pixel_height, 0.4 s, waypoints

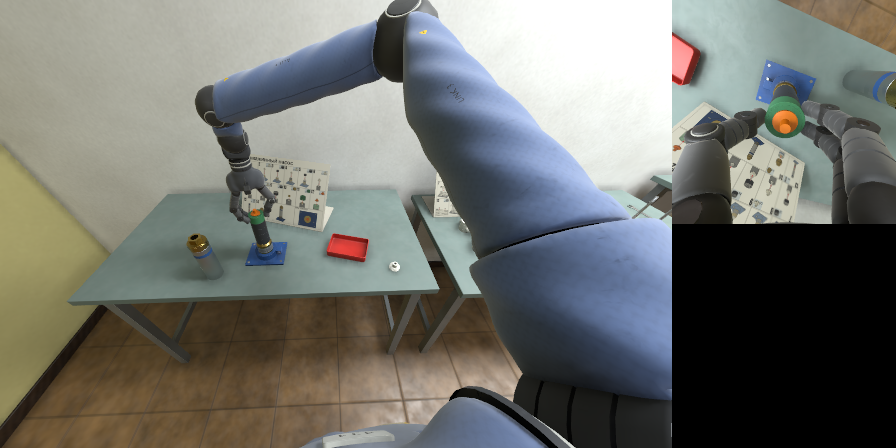R -281 493 615, 0 100 0, -95 0 -31, 44, tips 0 -34 177, 15 32 178, -15 33 179. Base. Head -16 41. Camera 707, 0 66 75, 100 0 0

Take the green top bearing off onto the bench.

R254208235500500500483t500516495i500488497m500488497 B500500500 E501500
